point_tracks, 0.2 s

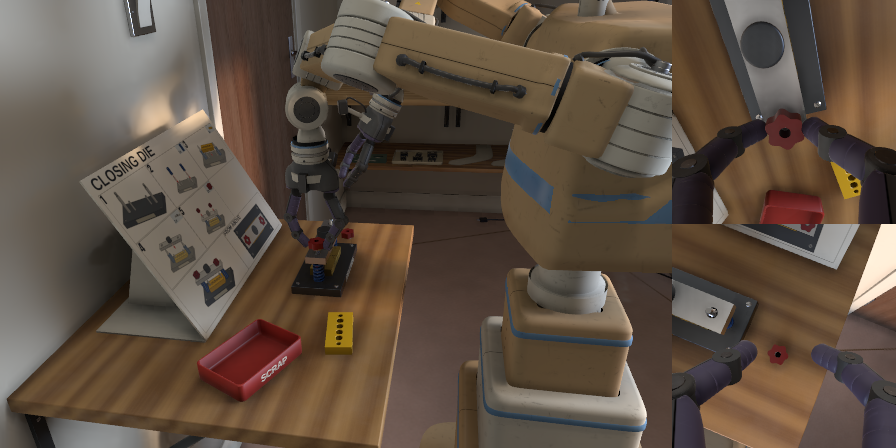R 21 -96 1107, -46 83 31, -15 -41 90, 40, tips 0 -28 146, 0 28 146. L -34 28 941, 5 91 42, 92 12 -37, 25, tips 0 22 146, 0 -20 146. Base. Camera 1301, -4 -90 -43
0: (373.6, 123.5, 1.071)
1: (347.9, 180.9, 1.080)
2: (342.8, 171.0, 1.134)
3: (0.000, -0.028, 0.146)
4: (0.000, 0.028, 0.146)
10: (310.6, 174.1, 0.890)
11: (327.0, 241.2, 0.933)
12: (303.5, 237.7, 0.949)
13: (0.000, 0.022, 0.146)
14: (0.000, -0.020, 0.146)
base: (0.000, 0.000, 0.000)

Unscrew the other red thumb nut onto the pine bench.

0: (373.6, 123.3, 1.071)
1: (347.9, 180.8, 1.080)
2: (342.9, 170.9, 1.134)
4: (0.000, 0.029, 0.146)
10: (310.8, 173.3, 0.890)
11: (323.5, 239.2, 0.938)
12: (306.6, 238.4, 0.943)
13: (0.000, 0.016, 0.144)
14: (0.000, -0.009, 0.143)
